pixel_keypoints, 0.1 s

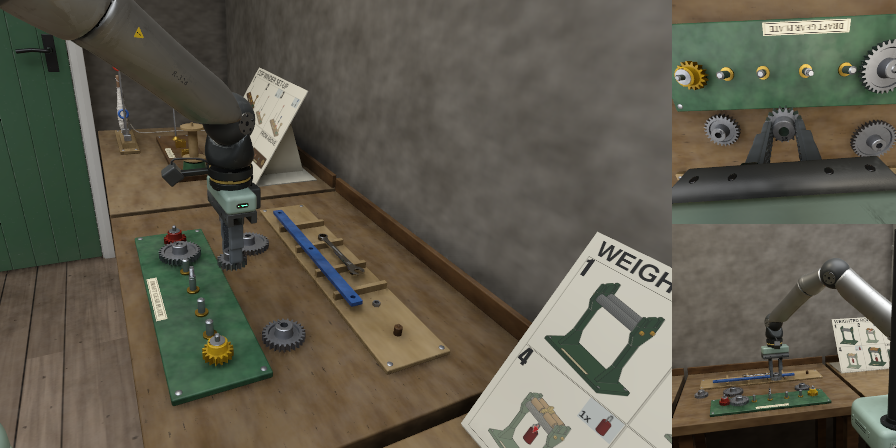R -175 45 779, -7 90 43, -49 -41 77, 27. Base. Camera 496, 7 -90 -44

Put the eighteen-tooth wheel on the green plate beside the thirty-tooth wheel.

R371426531377528542373520516 B500500500
